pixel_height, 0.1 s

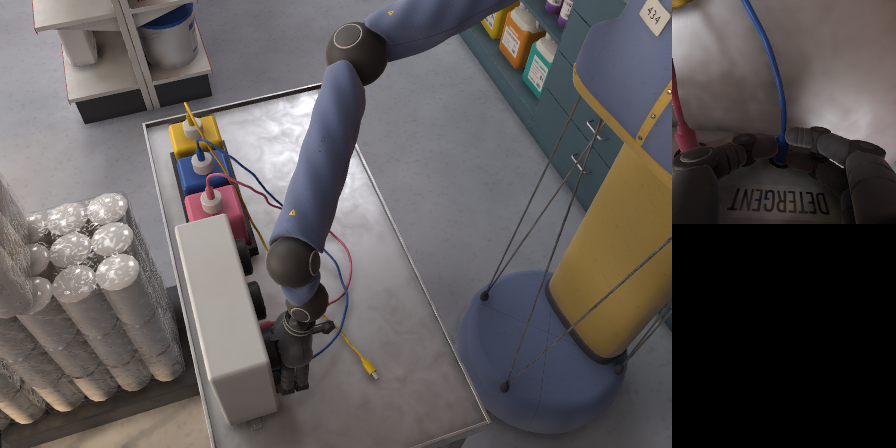R -115 1226 507, -24 96 -11, 35 -2 -94, 7, tips 0 -18 160, 15 10 160, -15 14 162. Camera 1275, 0 81 58, 100 0 0

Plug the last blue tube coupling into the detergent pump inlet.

R279371048500500500493t500527481i500480487m500476485
